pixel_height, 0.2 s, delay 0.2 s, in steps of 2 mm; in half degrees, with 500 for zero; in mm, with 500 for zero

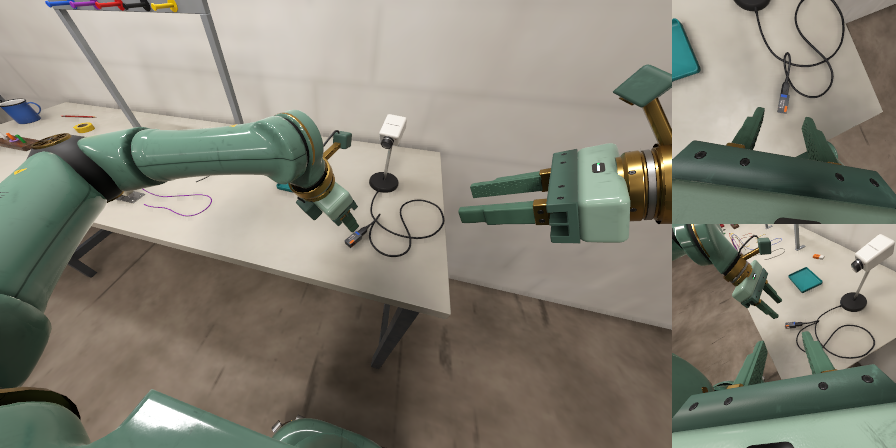R 188 201 225, -66 57 48, 58 -1 81, 50. L 13 330 322, 36 89 28, 61 0 -79, 54. Camera 1260, 0 74 68, 100 0 0

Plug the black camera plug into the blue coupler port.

R475200529 L339209478500500501500
